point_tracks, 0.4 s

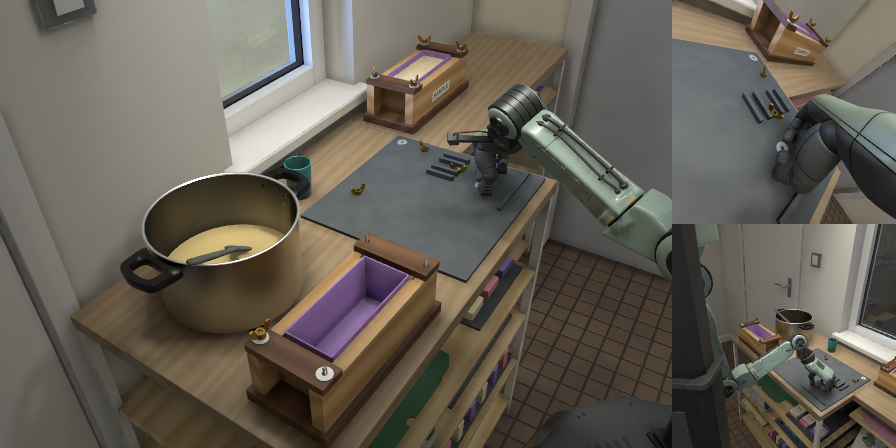R 296 -76 1245, 4 80 60, 9 -61 79, 5, tips 22 38 129, 24 72 130, 8 52 89, -14 49 79. Base. Camera 703, -4 -80 -60
0: (487.7, 133.1, 1.172)
1: (482.0, 189.0, 1.235)
2: (480.9, 182.1, 1.255)
3: (0.022, 0.038, 0.129)
4: (0.024, 0.072, 0.130)
5: (0.008, 0.052, 0.089)
6: (-0.014, 0.049, 0.079)
base: (0.000, 0.000, 0.000)

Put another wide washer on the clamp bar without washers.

0: (487.5, 134.1, 1.173)
1: (482.0, 189.3, 1.237)
2: (481.0, 183.8, 1.253)
3: (0.022, 0.042, 0.127)
4: (0.024, 0.067, 0.129)
5: (0.008, 0.052, 0.082)
6: (-0.014, 0.049, 0.074)
